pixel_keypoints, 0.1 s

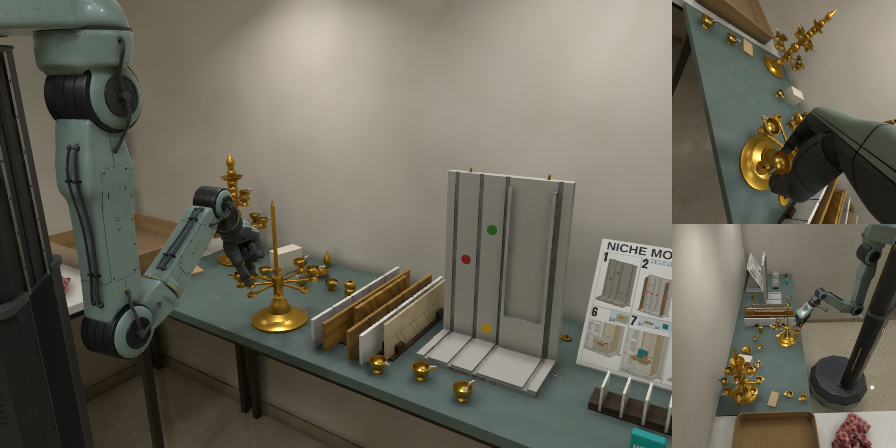R -220 131 1366, 29 92 28, 3 -30 95, 20, tips 20 29 149, 20 82 150, 8 54 76, -14 52 67. Base. Camera 1484, -3 -96 -29

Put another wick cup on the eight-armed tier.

R399512500413578507415573496t501510498i501490498m500500501r500500500 B500500500
